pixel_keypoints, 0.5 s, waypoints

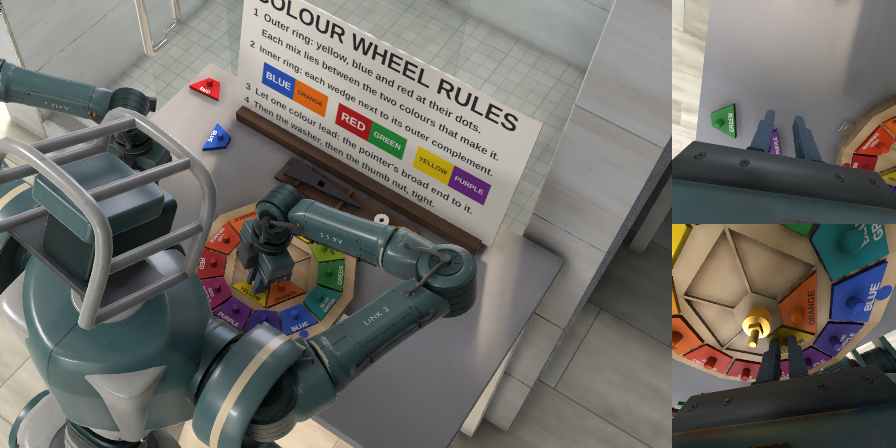R -141 104 1559, -25 62 74, 46 75 -47, 12. L -354 -73 1642, -4 55 83, 91 37 -20, 27. Base. Camera 1401, 4 -55 -83

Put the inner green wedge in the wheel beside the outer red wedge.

R433524499414570501425602496 L299380500 B500500500
